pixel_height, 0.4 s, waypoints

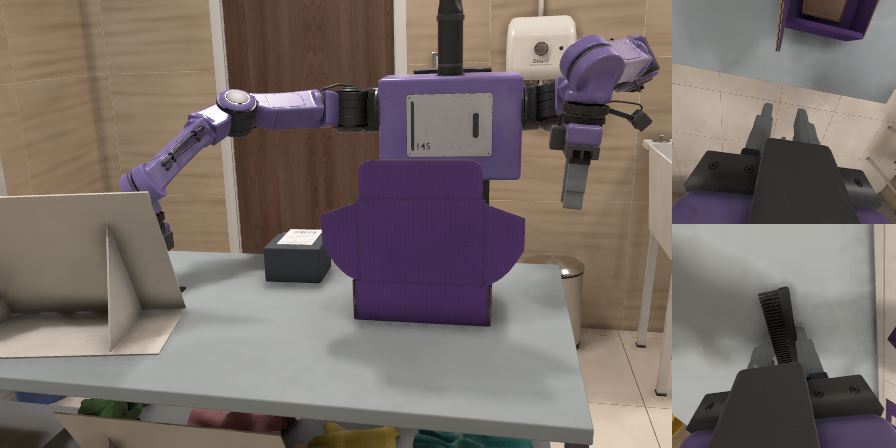R -393 481 1335, 0 100 0, -24 0 -97, 32. L 370 269 1083, -9 100 2, 23 0 97, 30. Base. Camera 493, -1 26 96, 100 4 0

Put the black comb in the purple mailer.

R153280022500500500495 L571198224 B500500500
